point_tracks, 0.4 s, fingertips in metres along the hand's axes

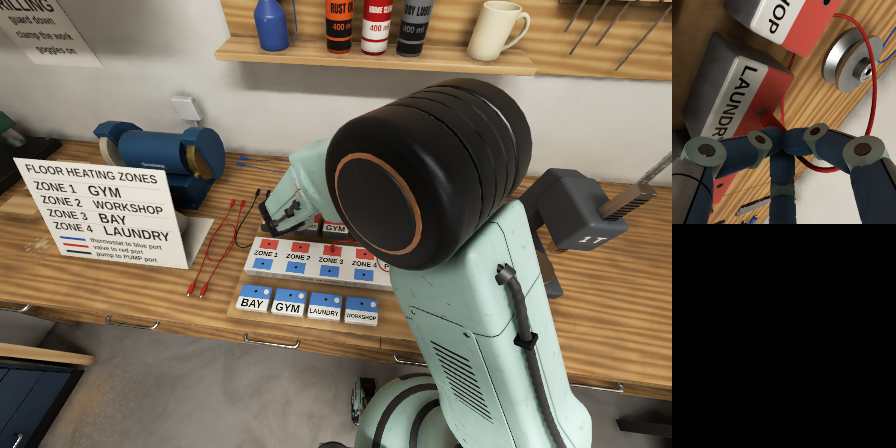R -93 -38 721, 5 -8 100, 9 -99 -9, 0, tips 0 -8 145, 7 3 142, -8 3 142. Base. Camera 675, 0 -58 -82
0: (295.7, 211.8, 0.602)
1: (304.1, 213.8, 0.722)
2: (304.6, 207.1, 0.720)
3 thumb: (0.000, -0.008, 0.145)
4 index: (0.007, 0.003, 0.142)
5 middle: (-0.008, 0.003, 0.142)
base: (0.000, 0.000, 0.000)

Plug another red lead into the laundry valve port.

0: (295.8, 213.1, 0.605)
1: (304.2, 214.9, 0.725)
2: (304.7, 208.3, 0.723)
3 thumb: (0.000, 0.001, 0.140)
4 index: (-0.008, -0.005, 0.131)
5 middle: (0.007, -0.004, 0.131)
